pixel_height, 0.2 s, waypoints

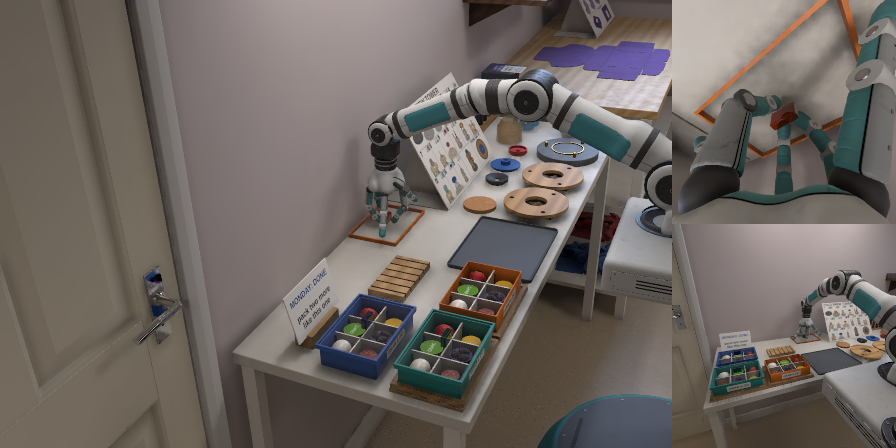R 84 962 1844, 0 100 0, -88 0 47, 22, tips 0 -19 147, 109 -35 133, 12 15 147, -11 15 146, -109 -35 133. Base. Camera 988, -3 47 88, 100 6 0

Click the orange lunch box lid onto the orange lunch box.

R386216026500500500490t500505500i503499497m498497500r503496500l496499496
